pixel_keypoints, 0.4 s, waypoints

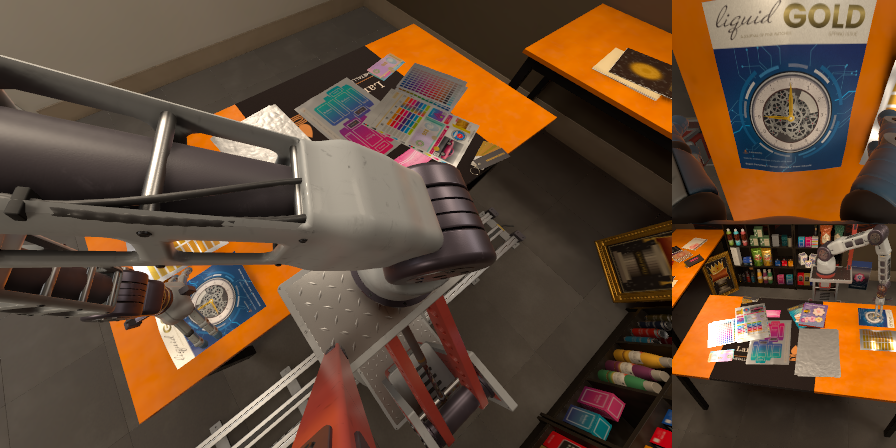R -377 224 616, 0 40 92, -58 -75 32, 126, tips 19 -101 127, 18 101 129, -18 101 130, -18 -103 129. Base. Camera 725, 0 -40 -92

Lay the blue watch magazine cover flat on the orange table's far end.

R369527554398582544384516547t500500500i500501499m500501499r500500500 B500500500
